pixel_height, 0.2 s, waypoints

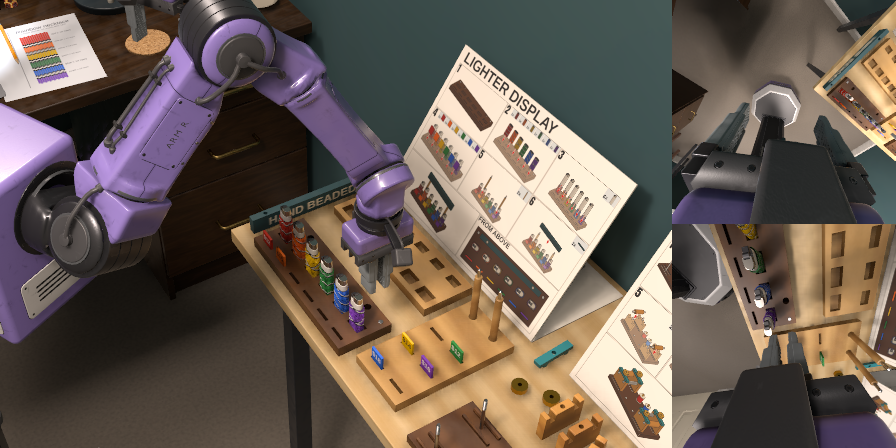R 59 1103 1035, -1 100 1, 86 0 51, 14. L -276 901 1372, 0 100 0, 86 0 -51, 94. Base. Camera 1225, 0 69 72, 100 0 0

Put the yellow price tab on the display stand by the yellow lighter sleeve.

R403316083499500499500 L164040324500500500500 B500500500
